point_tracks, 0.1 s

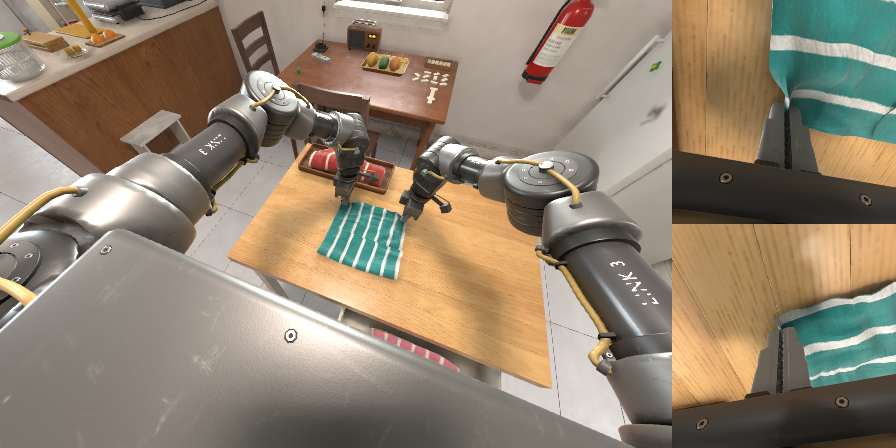R 239 -22 783, -10 52 85, -37 77 -52, 2. L 37 -84 823, -1 55 83, -37 77 -52, 2. Base. Camera 1520, 0 -54 -84
0: (417.5, 195.3, 0.681)
1: (404.0, 214.4, 0.789)
2: (402.7, 219.1, 0.777)
10: (346.8, 176.4, 0.723)
11: (344.0, 202.3, 0.817)
12: (346.1, 197.9, 0.829)
base: (0.000, 0.000, 0.000)

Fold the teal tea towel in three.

0: (419.5, 194.1, 0.662)
1: (405.5, 213.0, 0.771)
2: (404.2, 218.0, 0.760)
10: (345.7, 174.7, 0.707)
11: (343.4, 200.7, 0.803)
12: (345.4, 196.6, 0.813)
